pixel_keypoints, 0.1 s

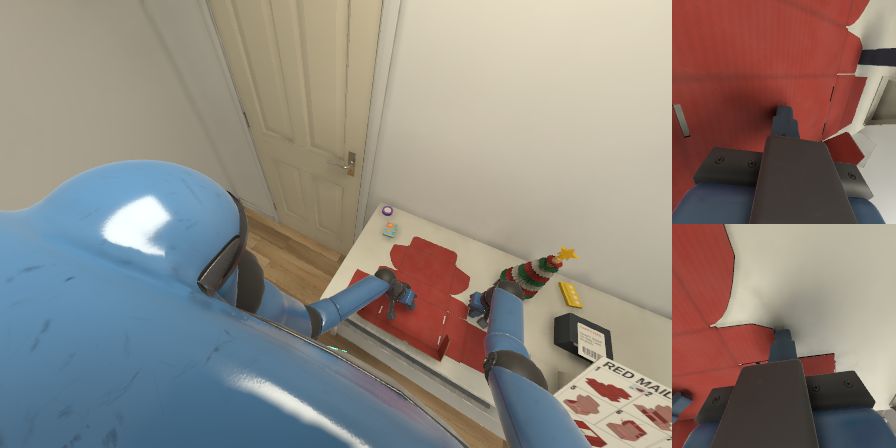R 528 345 867, 0 60 80, 87 39 -29, 0. L 295 320 878, 58 60 55, 65 6 -76, 0. Base. Camera 913, 0 -60 -80

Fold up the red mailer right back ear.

R650615501631628501636632501 L560603507574624507569622507 B500500500
